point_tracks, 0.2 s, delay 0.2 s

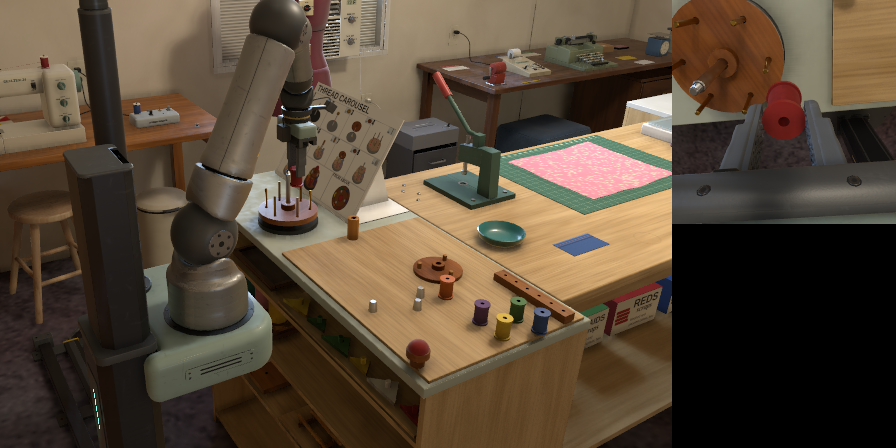R -94 -132 1656, -3 90 44, 52 38 -76, 30. Base. Camera 786, 3 -90 -44
0: (295.6, 119.3, 1.603)
1: (290.5, 164.4, 1.675)
2: (300.6, 171.3, 1.636)
base: (0.000, 0.000, 0.000)

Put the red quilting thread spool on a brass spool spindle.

0: (278.0, 114.6, 1.627)
1: (274.6, 159.8, 1.695)
2: (282.3, 165.2, 1.664)
